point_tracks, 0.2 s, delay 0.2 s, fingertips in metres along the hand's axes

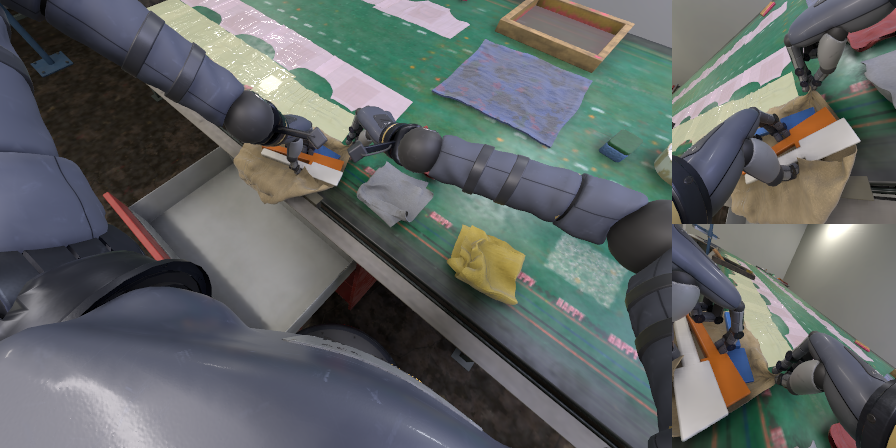R 40 -193 634, -31 14 94, -22 -97 7, 0, tips 13 39 125, 25 48 125, 3 46 125, -10 43 56, -22 42 51. L -76 -148 620, 2 47 88, -35 83 -44, 42, tips 15 -17 124, 24 -74 126, 6 -74 126, -10 -40 66, -21 -39 60. Base. Head 22 62. Camera 1347, 0 -47 -88
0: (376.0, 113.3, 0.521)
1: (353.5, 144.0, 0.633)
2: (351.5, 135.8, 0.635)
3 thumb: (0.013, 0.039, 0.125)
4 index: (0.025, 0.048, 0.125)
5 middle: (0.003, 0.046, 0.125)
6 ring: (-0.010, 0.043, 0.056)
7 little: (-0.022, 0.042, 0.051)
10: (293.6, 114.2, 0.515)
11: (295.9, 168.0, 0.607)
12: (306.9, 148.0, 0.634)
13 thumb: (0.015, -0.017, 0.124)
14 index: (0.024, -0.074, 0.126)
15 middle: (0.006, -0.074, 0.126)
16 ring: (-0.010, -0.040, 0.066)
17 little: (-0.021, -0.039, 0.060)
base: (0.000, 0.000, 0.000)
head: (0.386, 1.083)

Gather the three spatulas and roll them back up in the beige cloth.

0: (376.1, 113.3, 0.522)
1: (353.5, 144.0, 0.634)
2: (351.5, 135.8, 0.635)
3 thumb: (0.017, 0.060, 0.117)
4 index: (0.021, 0.039, 0.121)
5 middle: (0.005, 0.039, 0.120)
7 little: (-0.021, 0.042, 0.051)
10: (293.9, 114.0, 0.516)
11: (297.7, 164.8, 0.612)
12: (305.7, 150.4, 0.632)
13 thumb: (0.016, -0.027, 0.123)
14 index: (0.023, -0.070, 0.125)
15 middle: (0.006, -0.070, 0.124)
16 ring: (-0.010, -0.040, 0.061)
17 little: (-0.020, -0.039, 0.055)
